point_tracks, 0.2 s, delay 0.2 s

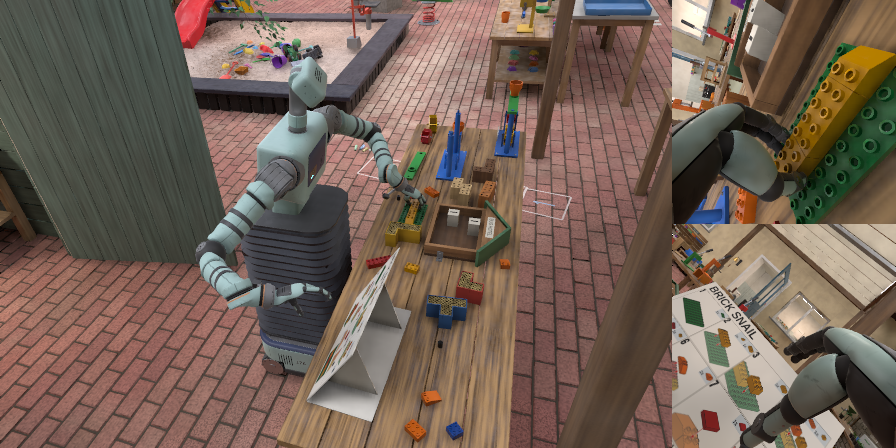R -58 216 1307, 67 57 48, 74 -57 -35, 81, tips 13 -10 103, 18 89 104, 3 90 105. L 333 -78 2057, 20 59 78, -94 -10 32, 26, tips 11 -20 103, 20 -59 105, 5 -59 104. Base. Camera 1946, -7 -80 -59
0: (281.0, 280.6, 1.249)
1: (299.9, 313.0, 1.324)
2: (327.1, 293.6, 1.289)
3: (0.013, -0.010, 0.103)
4: (0.018, 0.089, 0.104)
5: (0.003, 0.090, 0.105)
10: (411.6, 186.0, 1.964)
11: (408.4, 204.1, 2.065)
12: (419.3, 205.1, 2.050)
13: (0.011, -0.020, 0.103)
14: (0.020, -0.059, 0.105)
15: (0.005, -0.059, 0.104)
base: (0.000, 0.000, 0.000)

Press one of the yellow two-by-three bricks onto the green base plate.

0: (281.7, 280.3, 1.249)
1: (300.6, 312.8, 1.324)
2: (327.7, 293.4, 1.289)
10: (411.8, 183.2, 1.958)
11: (407.8, 201.4, 2.060)
12: (420.2, 202.6, 2.043)
13: (0.012, -0.016, 0.104)
14: (0.020, -0.061, 0.105)
15: (0.005, -0.062, 0.104)
